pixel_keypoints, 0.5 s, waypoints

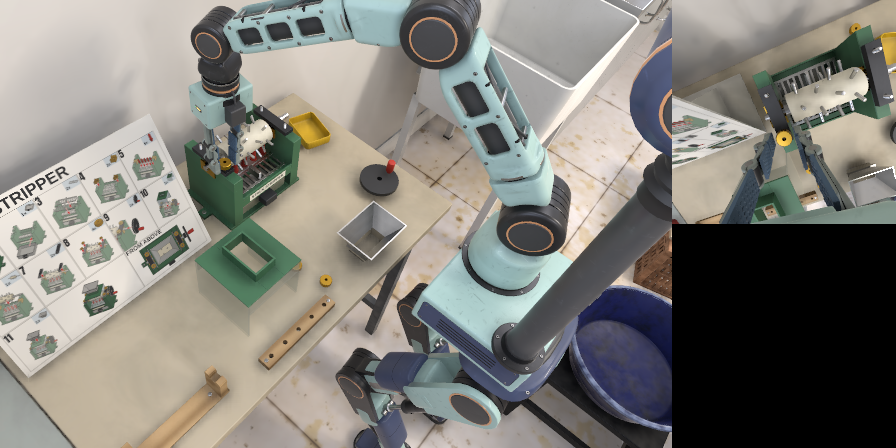R -221 -130 1067, -13 59 79, 73 -48 48, 34. Base. Camera 1749, 13 -59 -80

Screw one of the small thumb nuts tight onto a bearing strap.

R385333500389416498386386502 B500500500
